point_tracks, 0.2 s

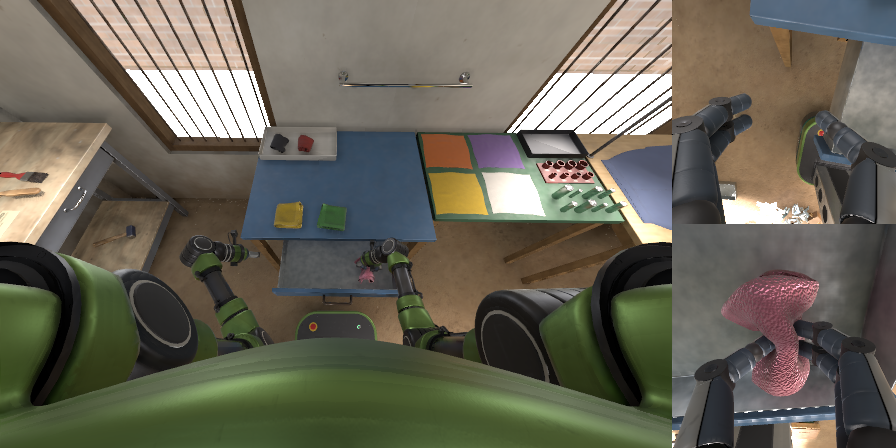R 146 196 1012, 1 45 89, 100 1 -2, 16, tips 0 -16 144, 12 17 146, -12 17 146. L -363 128 891, -10 21 97, 99 -1 10, 65, tips 0 42 145, 12 -40 146, -12 -40 146. Base. Head 0 63. Camera 1705, 0 -45 -89
0: (370.7, 258.0, 0.905)
1: (363.4, 266.3, 1.012)
2: (371.3, 266.4, 1.011)
3: (0.000, -0.016, 0.144)
4: (0.012, 0.017, 0.146)
5: (-0.012, 0.017, 0.146)
10: (233.4, 252.7, 0.774)
11: (254.7, 254.8, 0.895)
12: (232.6, 255.4, 0.886)
13: (0.000, 0.042, 0.145)
14: (0.012, -0.040, 0.146)
15: (-0.012, -0.040, 0.146)
base: (0.000, 0.000, 0.000)
head: (0.001, 1.101)

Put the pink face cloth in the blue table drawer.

0: (371.4, 258.5, 0.911)
1: (365.7, 266.8, 1.018)
2: (370.3, 266.8, 1.017)
3: (0.000, -0.006, 0.140)
4: (0.012, 0.009, 0.143)
5: (-0.012, 0.008, 0.143)
10: (233.4, 252.8, 0.774)
11: (254.8, 254.9, 0.895)
12: (232.6, 255.5, 0.886)
13: (0.000, 0.041, 0.145)
14: (0.012, -0.041, 0.146)
head: (0.003, 1.100)
